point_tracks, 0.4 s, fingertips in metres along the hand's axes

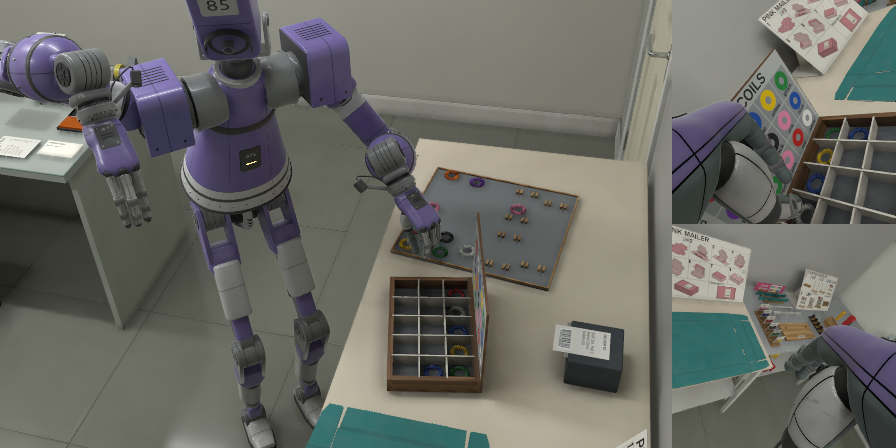R -342 -45 1372, 6 76 64, 43 56 -71, 96, tips 15 -12 123, 21 106 124, 4 106 125, -13 107 122. L 186 60 1787, 12 84 54, -62 -36 70, 5, tips 15 -33 124, 16 -61 125, 6 -44 74, -10 -40 66. Base. Camera 1397, -6 -77 -64
0: (116.8, 137.2, 1.295)
1: (124.7, 178.3, 1.413)
2: (142.1, 215.2, 1.331)
3 thumb: (0.015, -0.012, 0.123)
4 index: (0.021, 0.106, 0.124)
5 middle: (0.004, 0.106, 0.125)
6 ring: (-0.013, 0.107, 0.122)
10: (415.5, 204.0, 1.722)
11: (415.5, 248.1, 1.795)
12: (423.2, 252.3, 1.778)
13 thumb: (0.015, -0.033, 0.124)
14 index: (0.016, -0.061, 0.125)
15 middle: (0.006, -0.044, 0.074)
16 ring: (-0.010, -0.040, 0.066)
base: (0.000, 0.000, 0.000)

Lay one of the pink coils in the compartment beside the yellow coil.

0: (117.0, 137.0, 1.295)
1: (124.8, 178.2, 1.413)
2: (142.2, 215.1, 1.331)
10: (438.5, 179.7, 1.783)
11: (435.2, 221.4, 1.861)
12: (442.9, 225.9, 1.845)
13 thumb: (0.016, -0.033, 0.124)
14 index: (0.015, -0.060, 0.125)
15 middle: (0.006, -0.043, 0.074)
16 ring: (-0.010, -0.041, 0.065)
